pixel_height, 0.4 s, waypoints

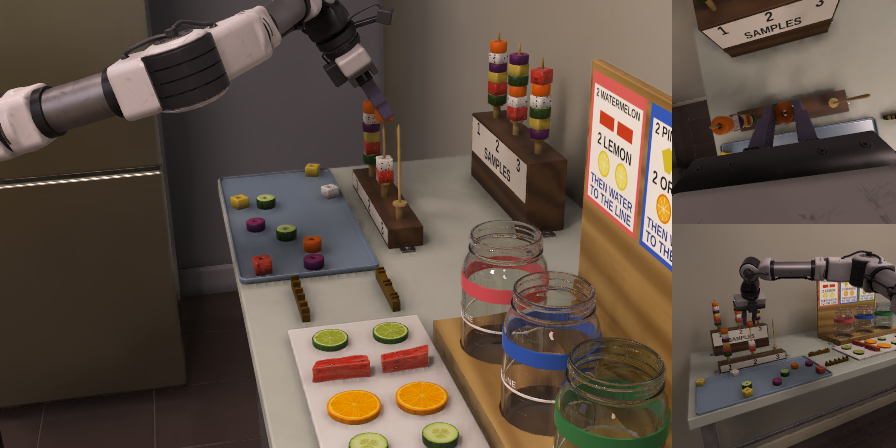R 61 456 1563, 50 86 8, 18 -1 -98, 26. Base. Camera 643, -1 39 92, 100 4 0

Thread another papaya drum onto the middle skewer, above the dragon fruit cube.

R383140130500500501497 B500500500
